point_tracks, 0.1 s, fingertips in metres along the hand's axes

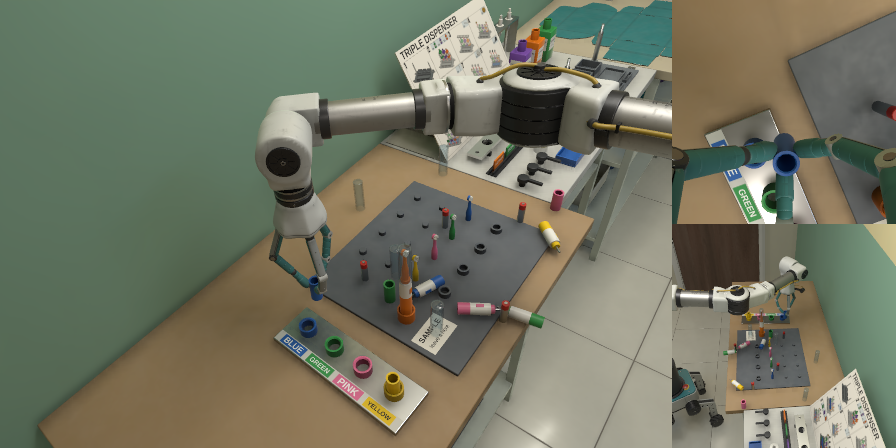R -40 106 879, 11 73 67, 99 -4 -12, 15, tips 0 -12 198, 13 8 198, -13 8 198. Base. Camera 1610, -11 -73 -67
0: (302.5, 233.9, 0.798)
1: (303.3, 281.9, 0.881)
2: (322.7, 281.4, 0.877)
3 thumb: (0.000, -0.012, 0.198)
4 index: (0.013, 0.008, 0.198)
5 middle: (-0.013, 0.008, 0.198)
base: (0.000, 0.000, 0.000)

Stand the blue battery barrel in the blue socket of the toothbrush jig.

0: (290.5, 255.8, 0.778)
1: (296.3, 302.8, 0.859)
2: (307.9, 302.6, 0.857)
3 thumb: (0.000, 0.004, 0.192)
4 index: (-0.010, -0.006, 0.188)
5 middle: (0.010, -0.006, 0.188)
